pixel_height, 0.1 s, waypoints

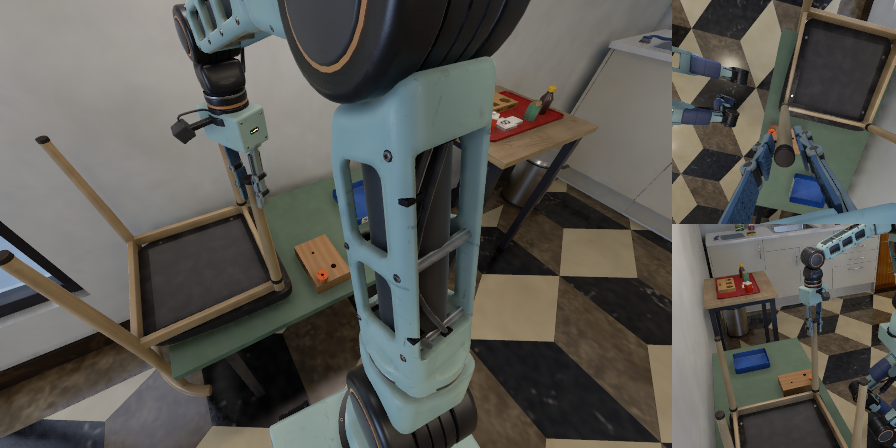R -170 376 448, 1 100 0, -84 1 55, 34. Base. Camera 794, 0 72 69, 100 0 0

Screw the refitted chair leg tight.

R252192418500523500480 B500500500
